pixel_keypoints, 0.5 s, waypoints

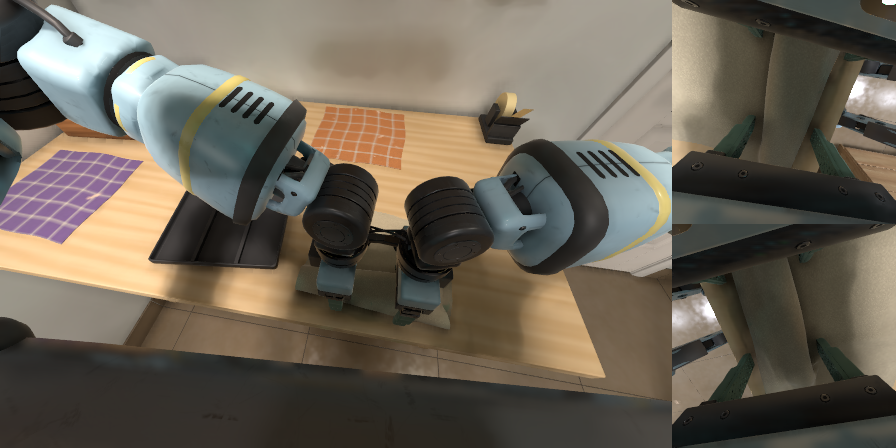R 114 118 416, 1 58 82, 18 -81 57, 87. L 9 102 427, 1 58 82, -18 80 -57, 77. Base. Head 5 55. Camera 429, 0 -57 -82

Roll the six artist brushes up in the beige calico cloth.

R582558505563643514563567494 L504538506500622512508556497
